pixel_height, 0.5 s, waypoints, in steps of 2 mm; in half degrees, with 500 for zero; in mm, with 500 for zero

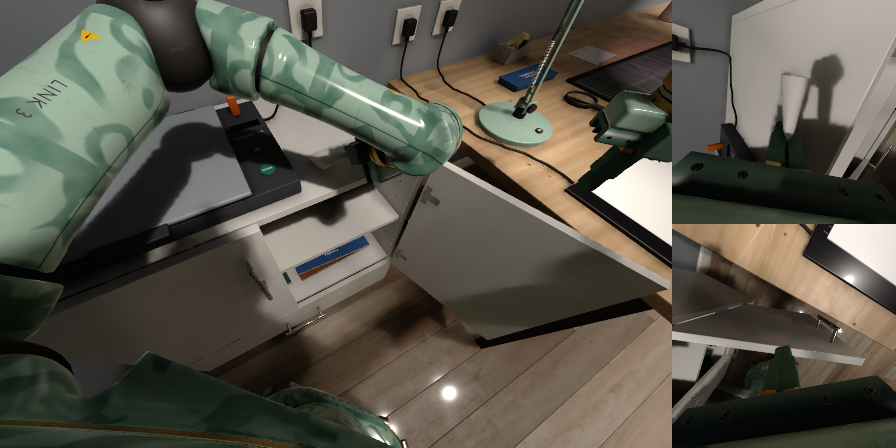R 400 278 265, 0 100 -1, 93 0 -37, 0. L 32 321 390, -36 64 68, 31 77 -56, 2. Camera 1149, 0 83 55, 100 0 0

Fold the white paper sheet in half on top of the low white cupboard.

R590180436500500500501 L351138426499500500542
